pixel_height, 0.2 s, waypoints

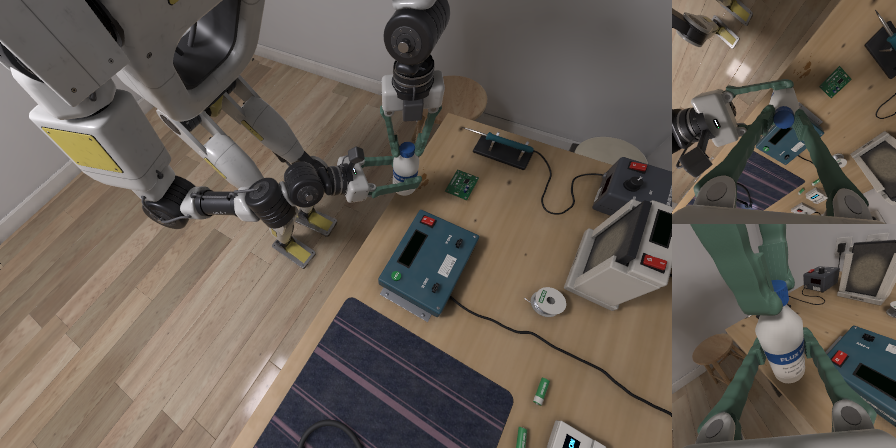R 82 617 456, 91 31 27, 28 0 -96, 50. L 75 528 454, 0 100 0, 100 0 -5, 30. Camera 739, -12 87 47, 99 14 0

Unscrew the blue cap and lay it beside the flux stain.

R407171123500500500494 L406146210500417500491
